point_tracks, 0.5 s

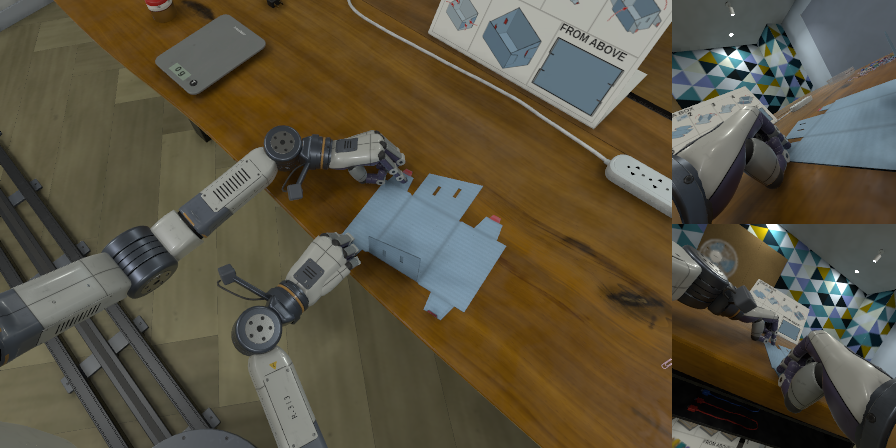R 9 37 839, 45 -19 87, 50 -75 -43, 0, tips 21 44 80, 17 54 126, 6 43 74, -10 40 66, -22 39 60. L 118 -84 894, 75 44 50, -66 41 63, 0, tips 21 -44 80, 16 -54 126, 6 -44 74, -10 -40 66, -23 -39 60. Camera 758, -9 -48 -87
0: (306.0, 261.4, 0.734)
1: (337.3, 247.8, 0.843)
2: (342.9, 239.5, 0.834)
3: (0.021, 0.044, 0.080)
4: (0.017, 0.054, 0.126)
5: (0.006, 0.043, 0.074)
6: (-0.010, 0.040, 0.066)
7: (-0.022, 0.039, 0.060)
10: (350.6, 145.7, 0.834)
11: (393.1, 180.9, 0.900)
12: (400.9, 176.0, 0.887)
13: (0.021, -0.044, 0.080)
14: (0.016, -0.054, 0.126)
15: (0.006, -0.044, 0.074)
16: (-0.010, -0.040, 0.066)
17: (-0.023, -0.039, 0.060)

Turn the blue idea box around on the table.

0: (341.7, 300.6, 0.704)
1: (360.6, 278.5, 0.817)
2: (365.4, 269.1, 0.810)
4: (0.018, 0.042, 0.122)
7: (-0.022, 0.038, 0.060)
10: (321.0, 162.3, 0.828)
11: (365.9, 192.3, 0.901)
12: (373.2, 186.6, 0.889)
13: (0.021, -0.044, 0.081)
14: (0.017, -0.044, 0.123)
16: (-0.010, -0.041, 0.066)
